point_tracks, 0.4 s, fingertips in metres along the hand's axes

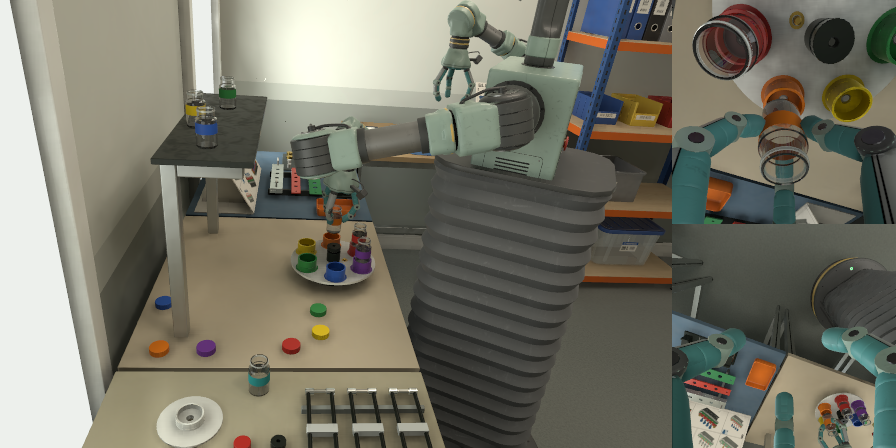R 367 -410 1607, -7 90 44, -4 44 -90, 73, tips 0 -44 146, 39 22 146, -38 22 146. L -4 -21 1370, -18 85 49, -43 38 -82, 34, tips 0 24 146, 23 -13 146, -21 -12 146. Base. Camera 1539, 7 -89 -44
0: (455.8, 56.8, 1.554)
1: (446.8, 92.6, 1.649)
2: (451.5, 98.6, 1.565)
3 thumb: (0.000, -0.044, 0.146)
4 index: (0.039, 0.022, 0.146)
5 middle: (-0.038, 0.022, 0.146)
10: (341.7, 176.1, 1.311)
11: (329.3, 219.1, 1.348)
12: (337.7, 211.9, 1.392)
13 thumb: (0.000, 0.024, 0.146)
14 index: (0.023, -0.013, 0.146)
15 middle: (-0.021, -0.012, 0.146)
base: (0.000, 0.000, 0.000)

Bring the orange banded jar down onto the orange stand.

0: (455.8, 56.8, 1.554)
1: (446.7, 92.6, 1.649)
2: (451.4, 98.7, 1.565)
3 thumb: (0.000, -0.045, 0.146)
4 index: (0.040, 0.023, 0.146)
10: (339.8, 177.6, 1.313)
11: (329.3, 219.8, 1.355)
12: (335.4, 214.6, 1.387)
13 thumb: (0.000, 0.009, 0.139)
14 index: (0.003, -0.003, 0.136)
15 middle: (-0.004, 0.000, 0.137)
